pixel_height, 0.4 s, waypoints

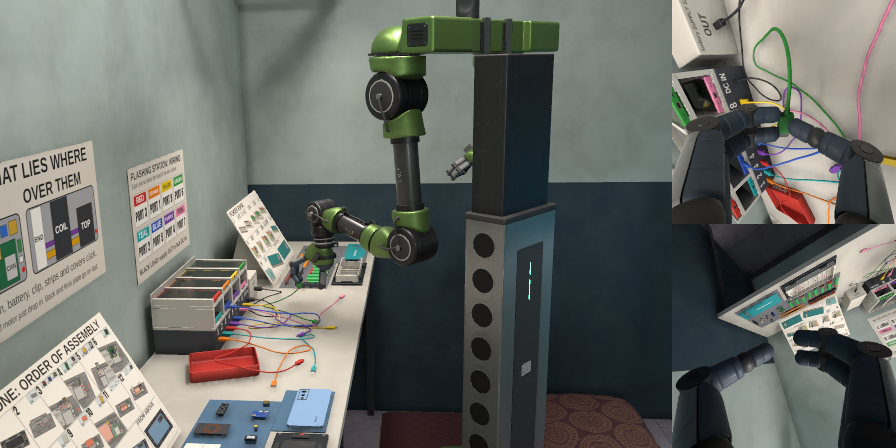R 404 404 2429, -73 68 9, -36 -26 -89, 19, tips 0 -19 130, 12 17 131, -12 18 130. L -123 635 1942, -55 81 17, 74 58 -36, 7, tips 0 12 129, 12 -11 131, -12 -11 130. Base. Camera 735, -1 23 97, 100 3 0

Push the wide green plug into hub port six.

R450177332500500500499t500500500i500500500m500500499 L275291090456563501493t500484488i500512493m500513492 B500500500
